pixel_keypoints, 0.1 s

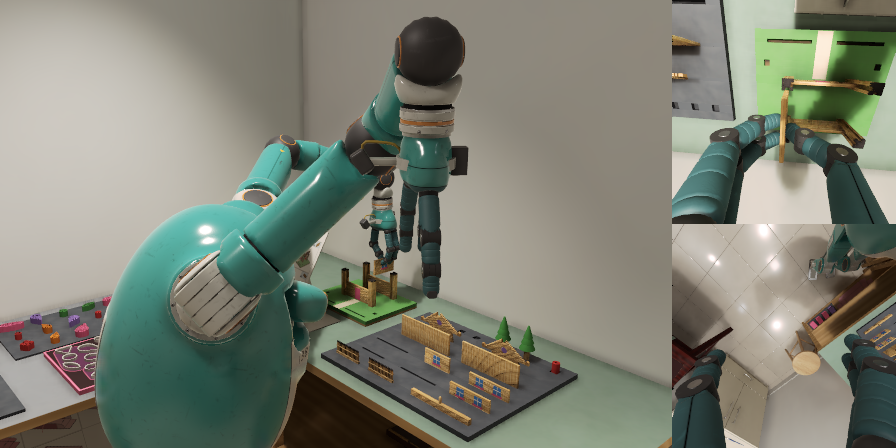R 100 42 793, 0 96 28, -1 -28 96, 126, tips 0 -75 146, 12 74 147, -12 74 147. L 135 99 1935, 4 97 23, -64 -15 76, 0, tips 0 8 145, 12 -9 146, -12 -9 146. Base. Camera 789, 0 -96 -28

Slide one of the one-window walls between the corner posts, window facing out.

R588400500 L545490501545552499548553502t500488494i500509497m500509496 B500500500
